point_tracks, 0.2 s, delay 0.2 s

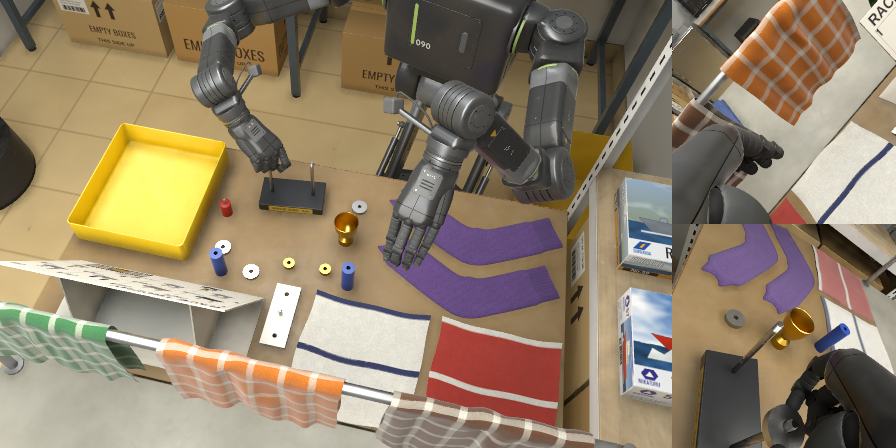R -150 -130 1325, -1 54 84, 82 49 -30, 17, tips 18 24 106, 17 68 108, 7 45 65, -10 43 57, -22 41 52. L 117 10 982, -1 54 84, 50 -73 47, 96, tips 15 12 123, 21 -106 124, 4 -106 125, -13 -107 122, -28 -104 102. Base. Camera 1173, 1 -54 -84
0: (262.6, 128.3, 1.224)
1: (260.9, 160.8, 1.331)
2: (274.1, 168.4, 1.319)
3: (0.018, 0.024, 0.106)
4: (0.017, 0.068, 0.108)
5: (0.007, 0.045, 0.065)
6: (-0.010, 0.043, 0.057)
7: (-0.022, 0.041, 0.052)
10: (414.9, 185.8, 0.881)
11: (421.3, 203.8, 1.010)
12: (390.2, 255.6, 0.955)
13: (0.015, 0.012, 0.123)
14: (0.021, -0.106, 0.124)
15: (0.004, -0.106, 0.125)
16: (-0.013, -0.107, 0.122)
17: (-0.028, -0.104, 0.102)
base: (0.000, 0.000, 0.000)

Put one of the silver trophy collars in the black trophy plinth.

0: (262.7, 129.0, 1.226)
1: (263.8, 163.0, 1.330)
2: (271.5, 167.5, 1.324)
3: (0.017, 0.026, 0.106)
4: (0.018, 0.064, 0.106)
6: (-0.010, 0.042, 0.057)
7: (-0.021, 0.041, 0.052)
10: (414.9, 185.8, 0.881)
11: (421.3, 203.8, 1.010)
12: (390.2, 255.7, 0.955)
